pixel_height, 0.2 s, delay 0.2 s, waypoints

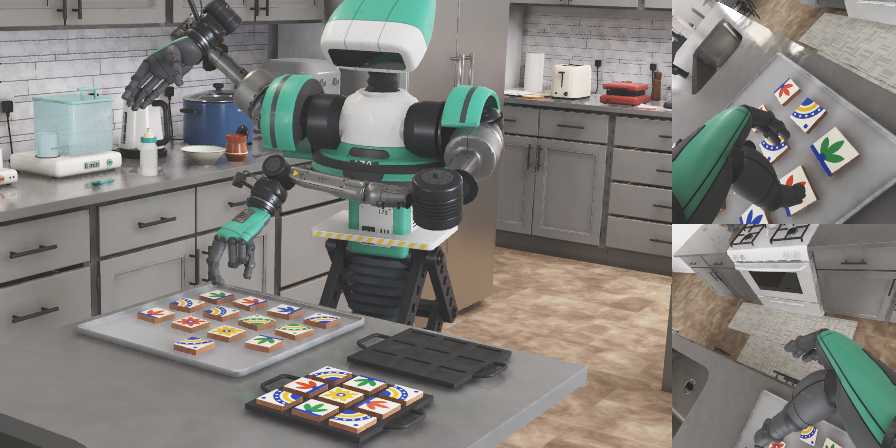R -344 212 2122, -10 59 -80, -89 31 34, 96, tips 15 -12 123, 21 106 124, 4 106 125, -13 107 122, -28 104 102. L -186 567 2083, 0 100 -1, 71 1 71, 58, tips 15 -11 124, 23 -84 126, 6 -83 125, -10 -40 66, -22 -39 59. Base. Camera 632, 1 21 98, 100 -3 0

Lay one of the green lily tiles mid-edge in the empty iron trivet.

R152088420500500500500 L219276054500491501501t500500500i500500500m500500500r500500500l500500500 B500500500
